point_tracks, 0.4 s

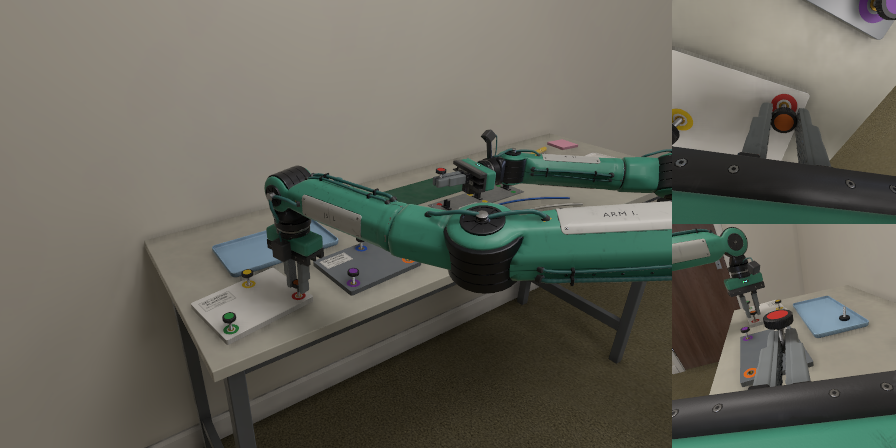R 249 -102 1150, -93 20 -31, -37 -42 83, 5. L -77 120 967, 3 88 47, 75 29 -59, 24. Camera 590, -3 -89 -46
0: (480.4, 172.4, 1.188)
1: (441.5, 182.4, 1.140)
2: (435.9, 178.9, 1.161)
10: (292.6, 230.2, 0.911)
11: (304.5, 286.3, 0.954)
12: (289.3, 278.5, 0.980)

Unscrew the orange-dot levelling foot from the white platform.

0: (480.4, 172.3, 1.188)
1: (441.5, 182.4, 1.140)
2: (435.9, 178.9, 1.160)
10: (292.7, 230.0, 0.912)
11: (306.5, 281.0, 0.970)
12: (287.1, 283.6, 0.964)
